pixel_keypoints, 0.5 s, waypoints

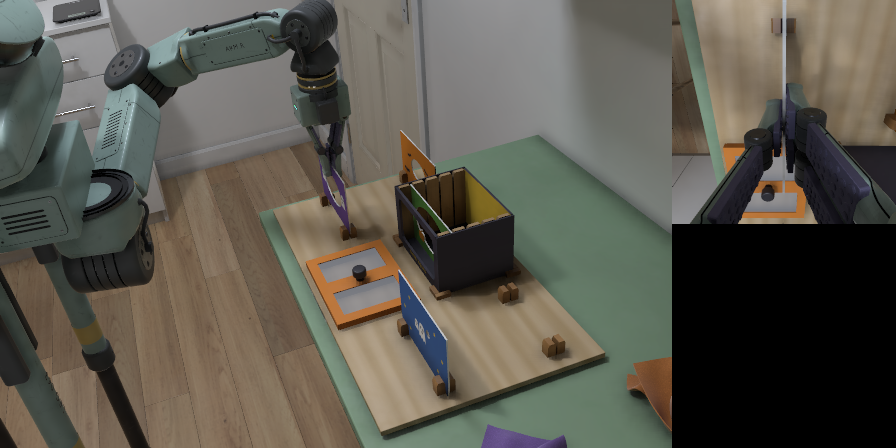R -10 -100 1214, 13 82 56, 94 -28 19, 1. Camera 724, -12 -82 -56

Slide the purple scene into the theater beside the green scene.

R518240406522351412531348412
